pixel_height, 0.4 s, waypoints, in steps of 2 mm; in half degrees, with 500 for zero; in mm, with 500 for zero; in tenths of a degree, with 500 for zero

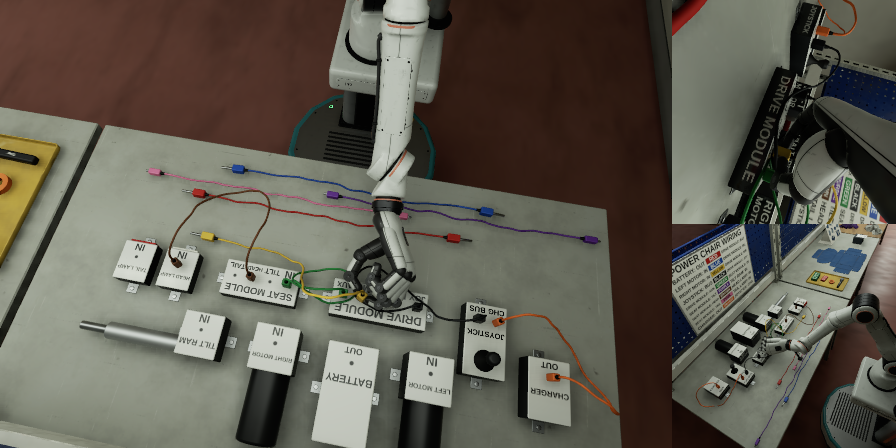R 62 877 181, -63 41 -66, 72 0 -69, 4, tips 25 46 154, 26 82 157, 9 62 105, -14 57 94, -30 55 84. Base. Camera 1790, 1 93 37, 100 -1 0

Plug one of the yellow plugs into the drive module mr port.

R359299456500500500496t502518493i503484492m500499491r500500493l501502493 B500500500
